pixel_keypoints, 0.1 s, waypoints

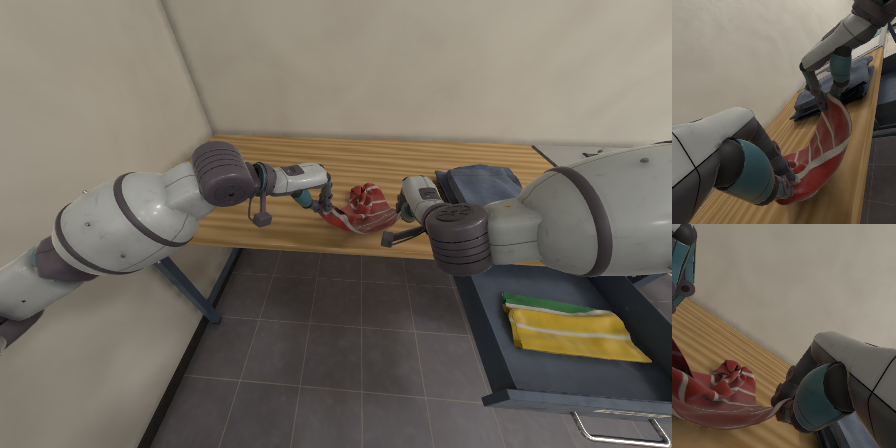R 174 -33 574, 4 26 96, 6 -96 26, 0, tips 19 53 153, 32 63 155, 7 62 153. L -36 -45 572, 24 45 86, -75 65 -13, 0, tips 19 -52 154, 29 -64 155, 5 -64 155. Base. Head 5 45. Camera 1329, 0 -71 -71

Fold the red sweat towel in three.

R581449495567483495566472495t506530487i496478490m500493497 L467425503482474500488466500t506467486i499521491m501510494 B500500500
